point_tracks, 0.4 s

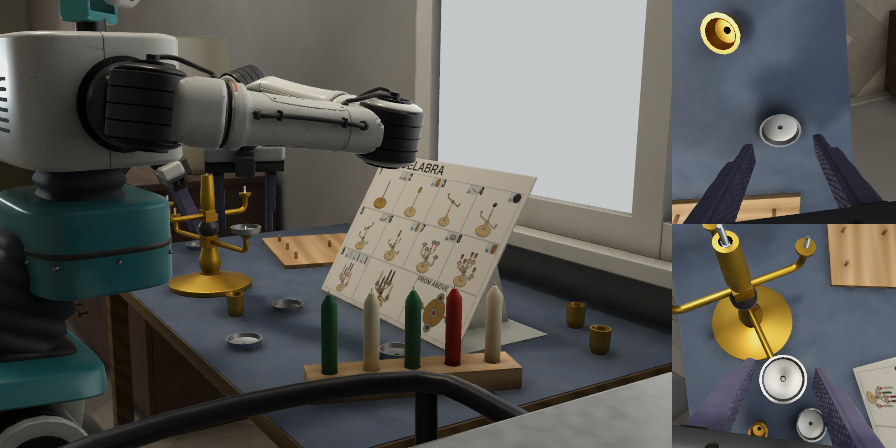R -158 0 1354, -5 82 57, 99 -3 13, 69. L -318 9 1768, 37 87 33, -39 -18 90, 69. Base. Camera 401, 0 -98 -19
0: (243.5, 163.6, 1.286)
1: (219.0, 223.8, 1.348)
2: (270.1, 222.1, 1.360)
10: (172.8, 180.0, 1.728)
11: (191.3, 223.3, 1.808)
12: (200.2, 230.4, 1.727)
base: (0.000, 0.000, 0.000)

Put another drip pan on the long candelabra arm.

0: (244.2, 144.3, 1.265)
1: (217.9, 206.4, 1.325)
2: (269.7, 204.3, 1.342)
10: (175.0, 192.5, 1.732)
11: (195.6, 236.5, 1.794)
12: (200.5, 240.8, 1.750)
